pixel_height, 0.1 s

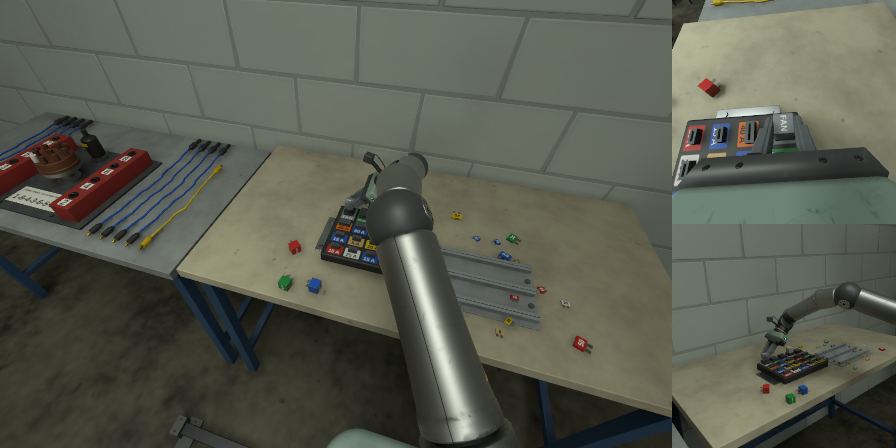R 46 616 698, -67 71 21, 29 0 96, 27. Base. Camera 688, 0 71 70, 100 0 0

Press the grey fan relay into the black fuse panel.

R350206055500500500473 B500500500
